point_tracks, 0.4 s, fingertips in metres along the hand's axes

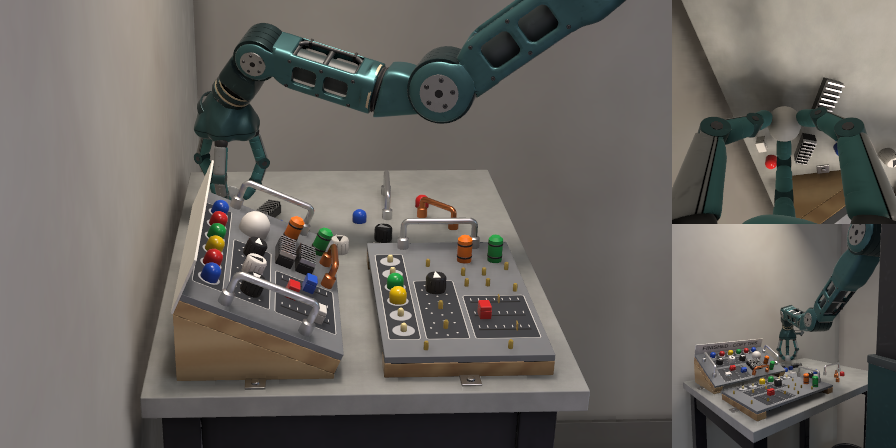R -163 -49 1714, -1 92 40, 78 25 -57, 31, tips 0 -24 152, 21 12 152, -20 12 152. Base. Camera 1546, 1 -92 -40
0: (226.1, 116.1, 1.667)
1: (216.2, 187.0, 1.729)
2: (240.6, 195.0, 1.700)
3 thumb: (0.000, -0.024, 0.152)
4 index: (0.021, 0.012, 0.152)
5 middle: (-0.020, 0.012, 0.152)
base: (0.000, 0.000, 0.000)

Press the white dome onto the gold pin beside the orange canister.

0: (267.3, 107.1, 1.599)
1: (258.7, 182.7, 1.656)
2: (278.6, 187.9, 1.638)
3 thumb: (0.000, -0.009, 0.145)
4 index: (0.001, 0.001, 0.141)
5 middle: (-0.002, 0.002, 0.142)
